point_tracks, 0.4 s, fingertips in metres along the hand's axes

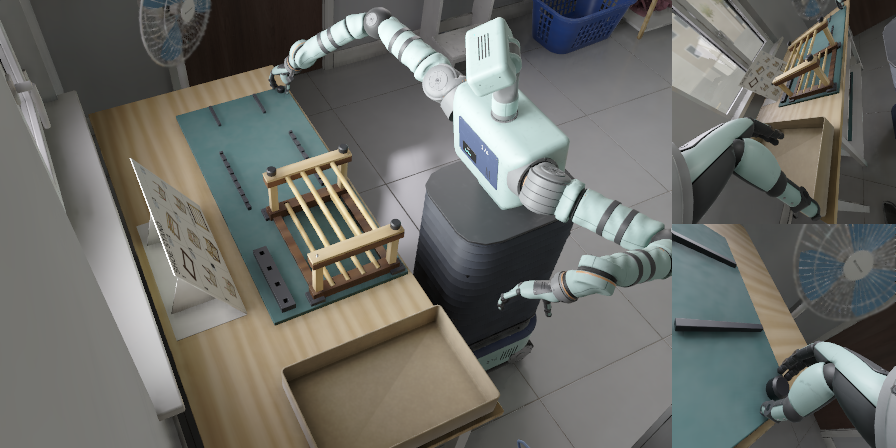R -195 -476 2306, -1 65 76, -82 -44 36, 40, tips 13 12 105, 18 65 105, 3 66 106. L 414 183 1433, -2 64 76, 97 21 -15, 81, tips 13 10 103, 18 -89 104, 3 -90 105. Base. Camera 1489, 1 -64 -76
0: (277.8, 59.0, 2.215)
1: (286.4, 90.8, 2.295)
2: (272.8, 84.4, 2.317)
3 thumb: (0.013, 0.012, 0.105)
4 index: (0.018, 0.065, 0.105)
5 middle: (0.003, 0.066, 0.106)
10: (538.6, 275.0, 1.341)
11: (548.0, 312.4, 1.425)
12: (501.4, 301.8, 1.440)
13 thumb: (0.013, 0.010, 0.103)
14 index: (0.018, -0.089, 0.104)
15 middle: (0.003, -0.090, 0.105)
base: (0.000, 0.000, 0.000)

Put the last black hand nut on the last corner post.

0: (277.7, 59.0, 2.215)
1: (284.5, 90.0, 2.299)
2: (274.5, 85.3, 2.314)
3 thumb: (0.013, 0.022, 0.105)
4 index: (0.018, 0.057, 0.105)
5 middle: (0.004, 0.056, 0.106)
10: (538.5, 275.1, 1.341)
11: (547.9, 312.4, 1.425)
12: (501.3, 301.8, 1.440)
